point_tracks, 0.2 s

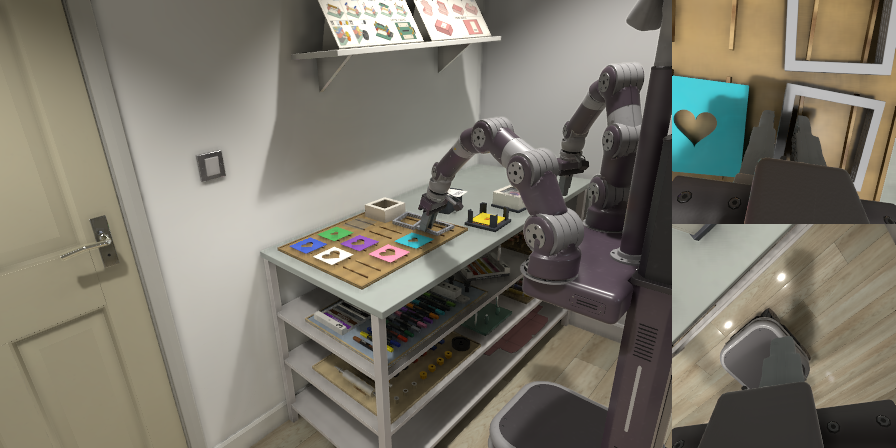R 815 -117 1553, 5 89 46, 97 -15 17, 0. L 326 6 1558, -13 80 59, 77 -29 57, 20. Base. Camera 1445, -8 -93 -37
0: (568.7, 158.6, 1.497)
1: (559.7, 190.9, 1.551)
2: (564.7, 190.1, 1.554)
10: (434.3, 196.9, 1.487)
11: (429.0, 223.0, 1.569)
12: (421.8, 226.3, 1.547)
base: (0.000, 0.000, 0.000)

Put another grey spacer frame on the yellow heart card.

0: (568.6, 158.6, 1.497)
1: (559.7, 190.9, 1.551)
2: (564.6, 190.1, 1.554)
10: (434.2, 196.9, 1.487)
11: (428.1, 223.4, 1.566)
12: (422.6, 225.9, 1.549)
